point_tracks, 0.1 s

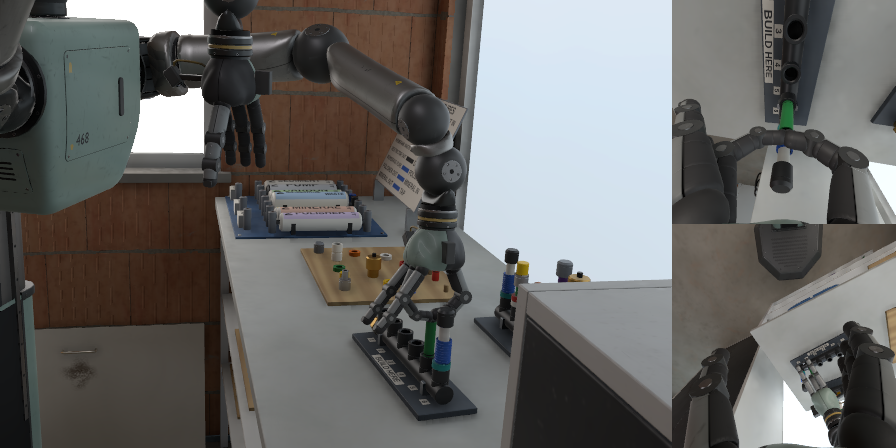R -148 -82 1074, -5 96 27, 20 -25 95, 126, tips 0 -75 145, 23 74 147, 0 74 147, -23 74 147. L 144 151 1178, -5 99 12, 95 1 30, 0, tips 0 8 125, 23 -94 137, 0 -4 127, -23 -91 138. Base. Camera 573, 4 -96 -27
0: (229.0, 76.1, 1.042)
1: (209.5, 173.8, 1.005)
2: (244.6, 154.8, 1.143)
3: (0.000, -0.075, 0.145)
4: (0.023, 0.074, 0.147)
5: (0.000, 0.074, 0.147)
6: (-0.023, 0.074, 0.147)
10: (434.6, 244.1, 1.163)
11: (435.4, 321.8, 1.181)
12: (423.3, 322.2, 1.175)
13: (0.000, 0.008, 0.125)
14: (0.023, -0.094, 0.137)
15: (0.000, -0.004, 0.127)
16: (-0.023, -0.091, 0.138)
base: (0.000, 0.000, 0.000)

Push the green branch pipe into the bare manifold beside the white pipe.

0: (229.5, 75.7, 1.042)
1: (210.1, 173.3, 1.004)
2: (245.1, 154.5, 1.143)
10: (435.3, 232.1, 1.162)
11: (446.5, 309.8, 1.185)
12: (413.7, 310.7, 1.168)
13: (0.000, 0.028, 0.130)
14: (0.023, -0.101, 0.130)
15: (0.000, -0.026, 0.130)
16: (-0.023, -0.102, 0.130)
